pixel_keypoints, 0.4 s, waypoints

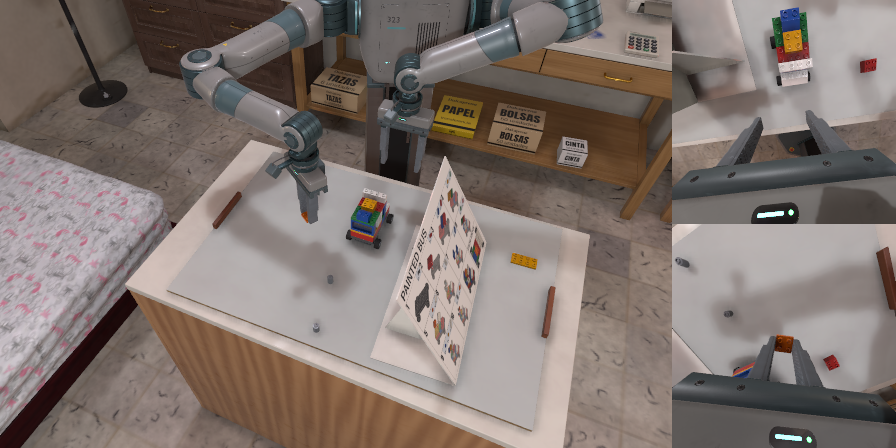R -69 -28 1221, 2 66 75, -51 -64 57, 31. L 171 -163 1261, 2 67 74, -91 -29 28, 80. Base. Camera 1876, -2 -66 -75

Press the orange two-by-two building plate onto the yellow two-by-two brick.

R515402477522462485508452473 L585326541563373538598387539 B500500500
